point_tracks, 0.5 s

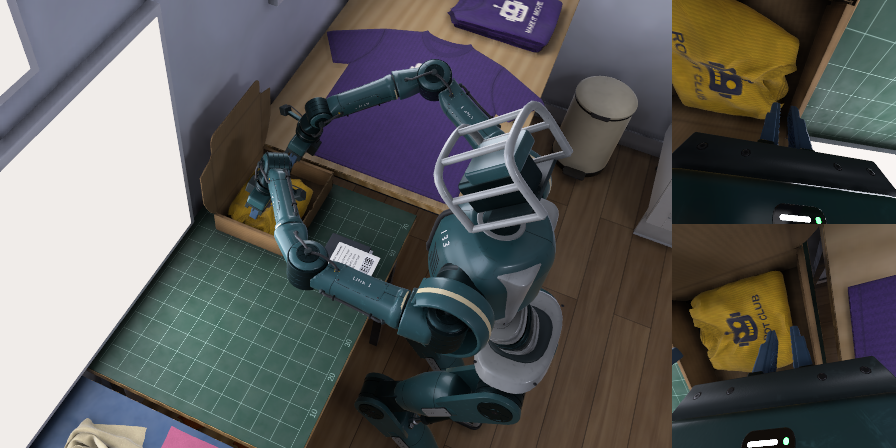R -121 -173 1988, -37 52 77, 41 -65 64, 19. L -207 -33 1876, -31 50 81, -40 70 -59, 12. Base. Camera 1579, 6 -61 -79
0: (305.7, 133.2, 1.896)
1: (287.7, 164.4, 1.975)
2: (294.0, 156.0, 2.000)
10: (266.1, 185.0, 1.779)
11: (252.4, 214.6, 1.866)
12: (258.3, 206.0, 1.886)
base: (0.000, 0.000, 0.000)

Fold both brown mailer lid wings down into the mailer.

0: (316.2, 121.5, 1.878)
1: (297.7, 153.5, 1.958)
2: (303.9, 145.2, 1.983)
10: (272.0, 187.3, 1.737)
11: (255.2, 215.9, 1.823)
12: (261.2, 207.1, 1.843)
